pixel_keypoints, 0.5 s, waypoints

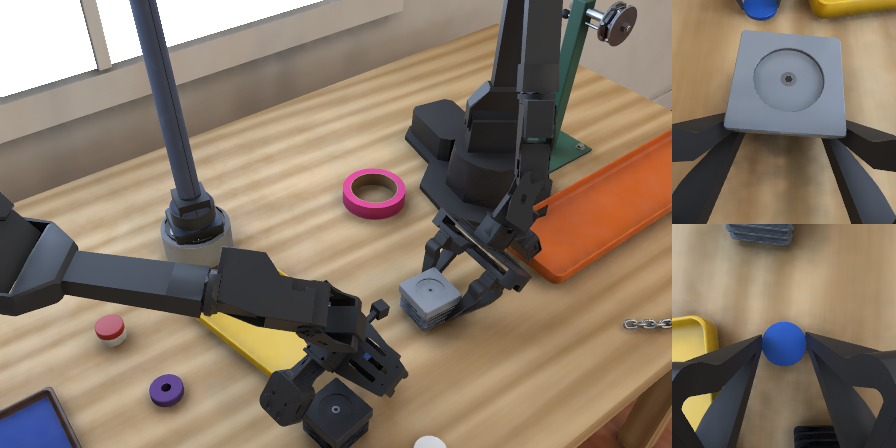R 43 173 833, 32 44 84, 69 49 -53, 37. L 141 104 911, -53 80 28, -55 -57 61, 55. Camera 699, 1 -74 -67

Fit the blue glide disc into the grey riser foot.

R420567416456613421480651421 L623486429552568437579619438
